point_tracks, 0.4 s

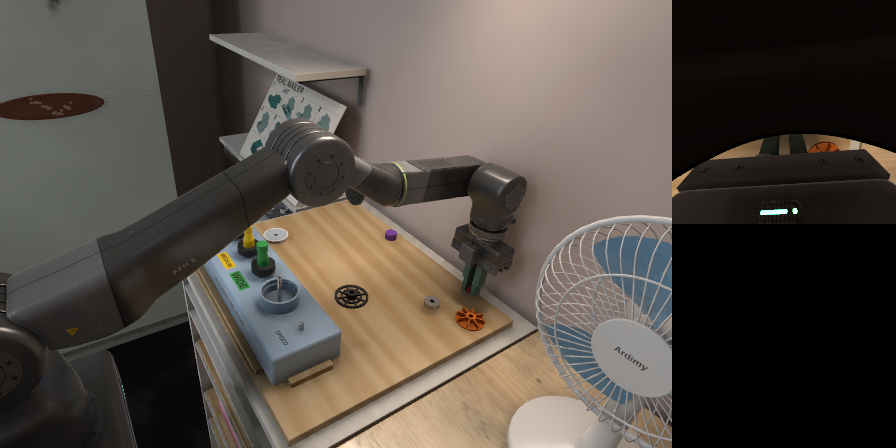R 278 128 880, -5 85 52, 53 47 -71, 12. Base. Camera 1464, 5 -85 -52
0: (484.0, 236.6, 0.818)
1: (464.7, 281.0, 0.891)
2: (476.3, 289.8, 0.869)
base: (0.000, 0.000, 0.000)

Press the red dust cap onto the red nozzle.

0: (462.2, 218.9, 0.806)
1: (446.5, 266.9, 0.875)
2: (453.6, 272.3, 0.861)
